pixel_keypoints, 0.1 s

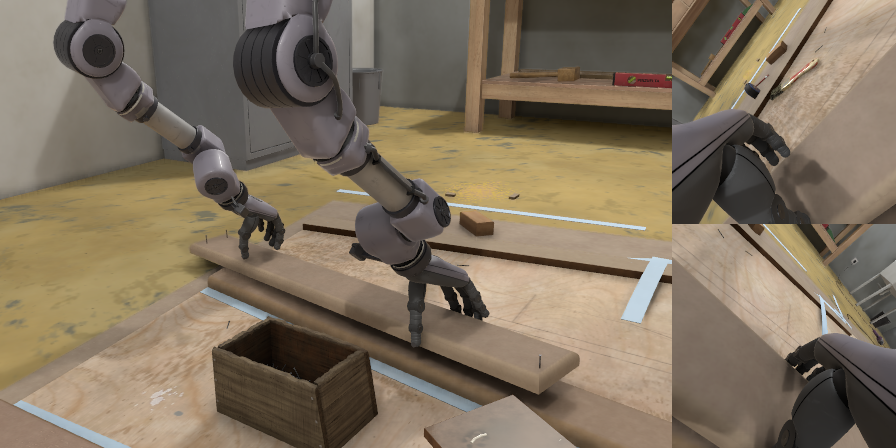R 171 168 1069, 16 97 19, 74 -24 62, 96, tips 15 -13 122, 26 107 124, 5 105 126, -16 106 121, -39 97 106. L -164 52 1422, -7 87 48, -74 27 -61, 62, tips 15 -8 124, 24 -86 125, 5 -86 125, -14 -86 122, -36 -87 109. Base. Camera 573, -2 -95 -31

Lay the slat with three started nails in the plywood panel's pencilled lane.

R594544499581667502624633497t501542502i498474505m500482501r501490502l500501499 L425460500404544496443524504t500511500i501489500m500489500r499489500l498492497 B500500500
